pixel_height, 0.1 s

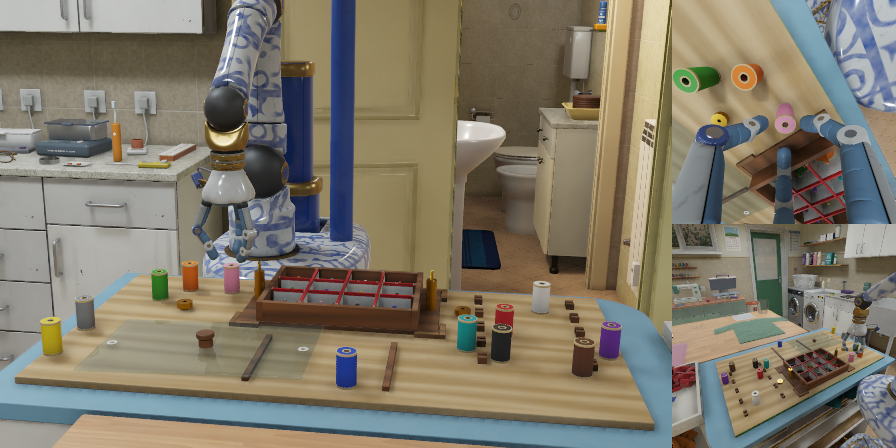R -184 412 1397, 0 100 0, 97 0 26, 42, tips 0 -29 147, 25 15 147, -25 15 147. Base. Camera 501, 0 25 97, 100 -1 0

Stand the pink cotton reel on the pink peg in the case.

R229251086500500500501t500499500i500500500m500500500 B500500500
